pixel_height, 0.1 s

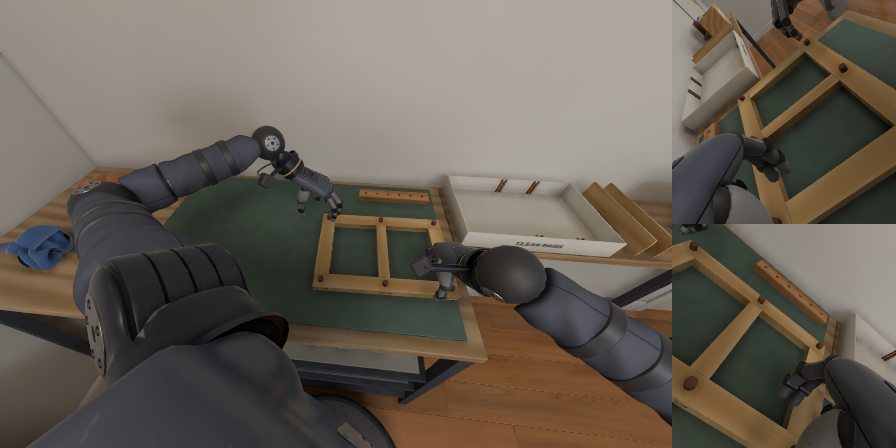R 214 462 267, 0 100 0, 9 0 100, 65, tips 15 7 124, 24 86 125, 6 87 125, -9 40 62, -22 40 57. L -47 461 465, 0 100 0, -99 0 10, 65, tips 16 -7 125, 23 -86 126, 6 -87 126, -9 -39 64, -22 -39 56. Base. Camera 561, 0 73 68, 100 0 0

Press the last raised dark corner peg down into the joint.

R449286126500500500501t500500500i500500500m500500500r500500502l500500501 L303206126500500500501t500500500i500500500m500500500r499500502l500500502 B500500500
